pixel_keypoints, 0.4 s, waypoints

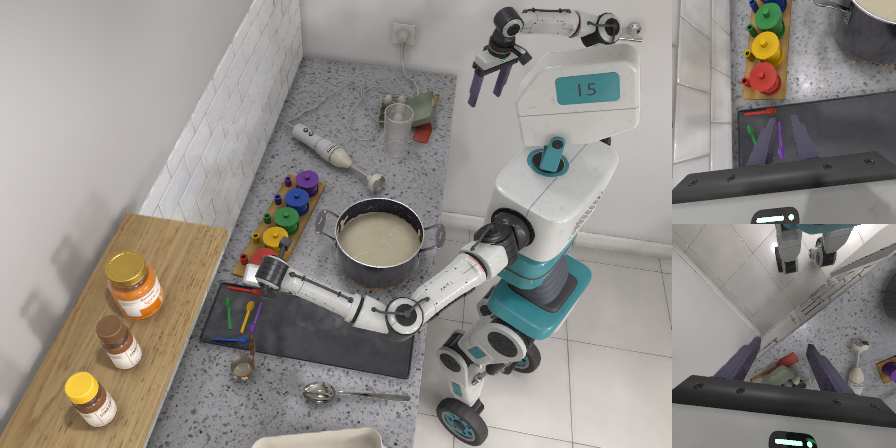R 445 -380 1764, -3 58 81, -86 39 -32, 85. L -169 166 1540, -12 23 97, 97 23 6, 27. Base. Camera 2320, -1 -63 -77

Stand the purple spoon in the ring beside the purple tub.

R657261500 L431621512440628511423635508 B500500500
